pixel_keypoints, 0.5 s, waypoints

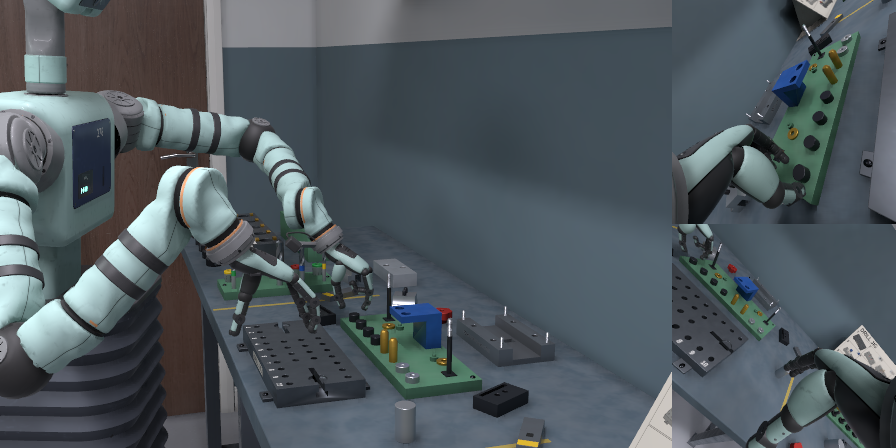R -82 133 1062, 1 98 20, 97 -5 22, 81, tips 13 -10 103, 18 89 104, 3 90 105. L 33 149 1514, 1 98 20, -97 -4 25, 18, tips 12 -18 104, 12 -60 105, 5 -37 62. Base. Camera 500, -1 -98 -20

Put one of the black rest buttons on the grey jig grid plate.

R435517500398655500474646500t500500500 L516538502505630502527632501t500500500i500500500m500500500 B500500500
